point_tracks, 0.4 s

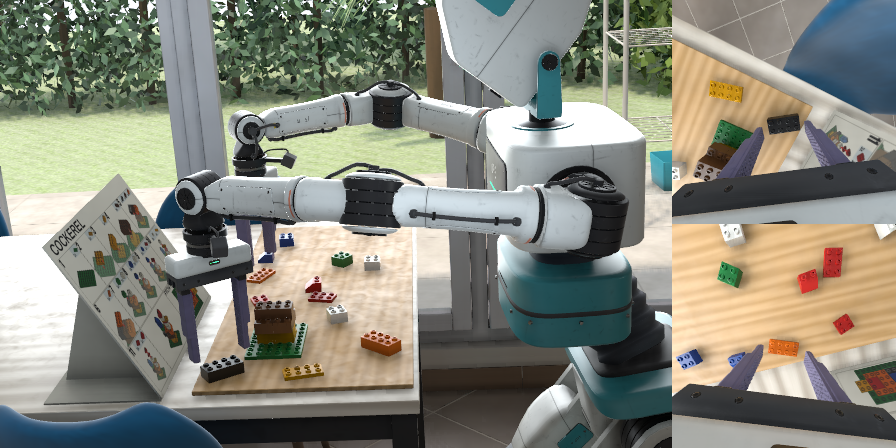R -155 59 2057, 7 95 30, -46 30 -84, 76. L -189 198 1647, 8 95 30, -86 21 -46, 75. Base. Camera 733, -7 -95 -30
0: (252.4, 195.1, 2.021)
1: (270.3, 244.6, 2.097)
2: (245.6, 260.0, 2.017)
10: (209.7, 276.2, 1.611)
11: (190.8, 353.8, 1.625)
12: (244.8, 337.9, 1.669)
base: (0.000, 0.000, 0.000)

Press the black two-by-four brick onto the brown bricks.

0: (252.5, 197.8, 2.023)
1: (270.2, 246.9, 2.100)
2: (246.0, 262.7, 2.020)
10: (209.7, 277.0, 1.610)
11: (190.4, 354.5, 1.625)
12: (244.5, 338.8, 1.668)
